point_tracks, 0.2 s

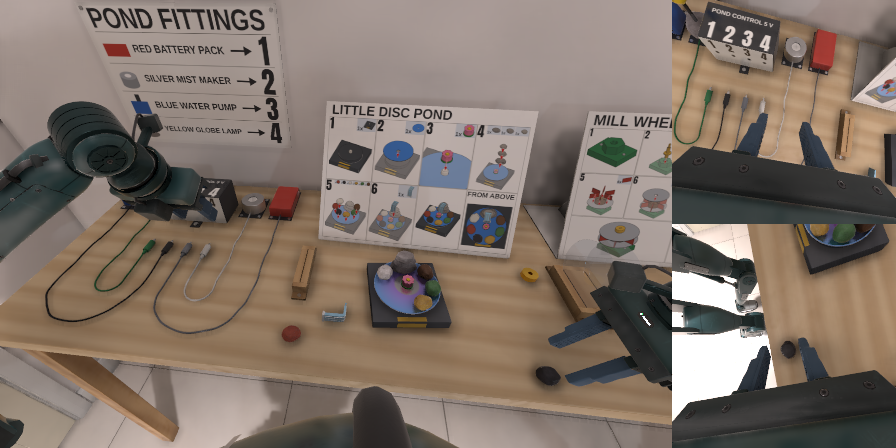R 320 184 394, -44 64 63, 9 -66 74, 40. L -245 -21 504, 6 33 94, 99 8 -9, 45. Base. Camera 470, 0 -75 -66
0: (672.3, 320.0, 0.319)
1: (580.9, 381.1, 0.372)
2: (558.4, 336.5, 0.416)
10: (149.1, 178.7, 0.391)
11: (212.7, 212.7, 0.501)
12: (177.5, 209.8, 0.507)
base: (0.000, 0.000, 0.000)

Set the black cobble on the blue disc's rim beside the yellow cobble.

0: (664.9, 328.1, 0.327)
1: (577.0, 387.1, 0.380)
2: (555.3, 342.8, 0.425)
10: (149.3, 178.7, 0.392)
11: (212.8, 212.7, 0.502)
12: (177.6, 209.8, 0.508)
